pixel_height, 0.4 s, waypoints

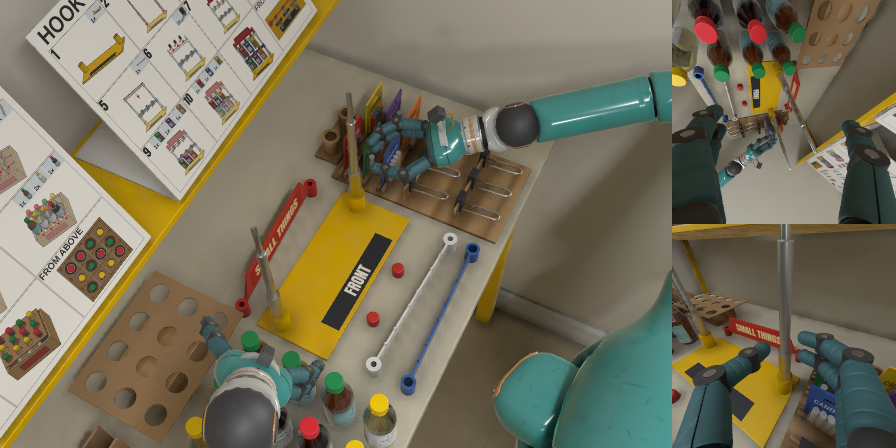R 7 1044 781, -97 26 -2, -3 -5 100, 30, tips 0 -24 145, 12 23 146, -12 23 146. L -150 904 376, -6 76 64, -87 -35 34, 126, tips 0 75 145, 12 -74 147, -12 -74 147. Base. Camera 1208, -5 85 53, 100 6 0

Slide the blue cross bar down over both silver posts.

R394174153533487458501t500500500i500500500m500499500 L260350303500500500500 B500500500
